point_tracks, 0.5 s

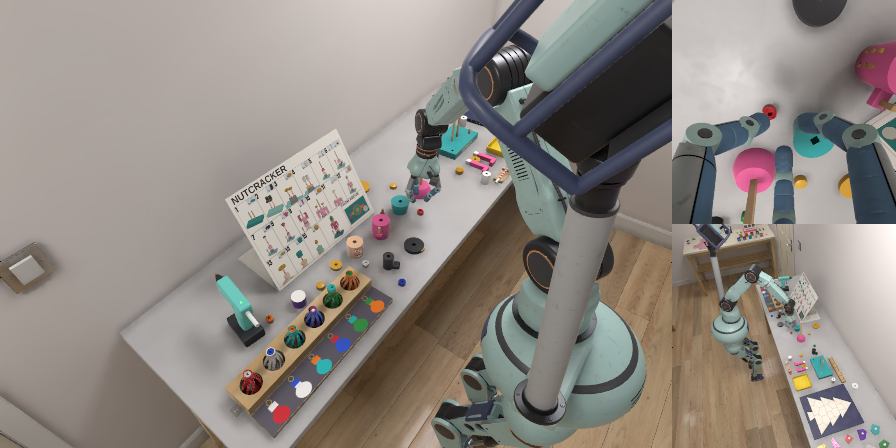R 257 -88 1329, -1 76 65, -93 -25 27, 31, tips 0 -24 147, 20 11 147, -21 12 147. Base. Camera 970, -6 -71 -70
0: (423.5, 161.7, 1.251)
1: (425.9, 196.6, 1.322)
2: (409.8, 192.8, 1.336)
3: (0.000, -0.024, 0.147)
4: (0.020, 0.011, 0.147)
5: (-0.021, 0.012, 0.147)
base: (0.000, 0.000, 0.000)

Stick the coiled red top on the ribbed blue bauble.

0: (424.8, 168.4, 1.277)
1: (429.6, 200.3, 1.353)
2: (413.8, 197.2, 1.369)
4: (0.021, 0.012, 0.147)
5: (-0.021, 0.011, 0.147)
